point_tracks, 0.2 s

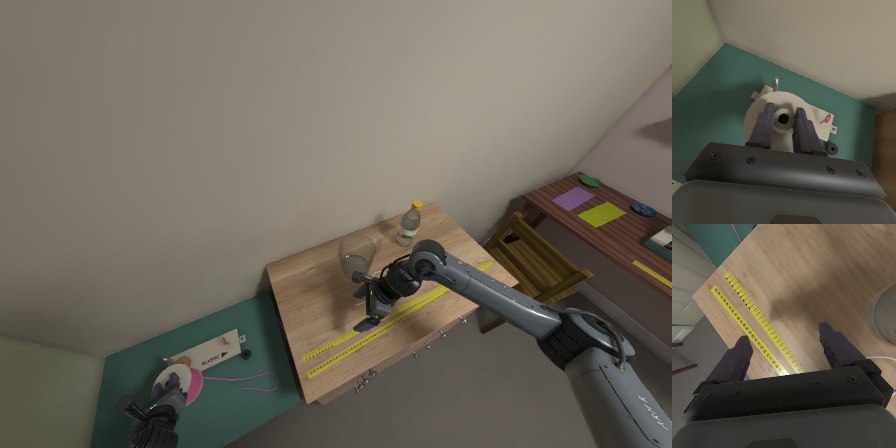R 70 264 679, -46 63 63, 6 -68 73, 94. L -477 452 633, -50 -4 87, 76 -50 42, 28. Base. Camera 978, 0 -65 -76
0: (381.4, 292.8, 0.604)
1: (358.4, 329.3, 0.638)
2: (357.8, 292.8, 0.721)
10: (158.6, 416.2, 0.529)
11: (175.4, 376.2, 0.643)
12: (157.0, 389.8, 0.623)
base: (0.000, 0.000, 0.000)

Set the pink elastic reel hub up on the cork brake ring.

0: (381.2, 292.7, 0.604)
1: (358.3, 329.2, 0.638)
2: (357.7, 292.7, 0.721)
10: (145.2, 401.7, 0.526)
11: (163.0, 364.7, 0.639)
12: (145.1, 377.5, 0.619)
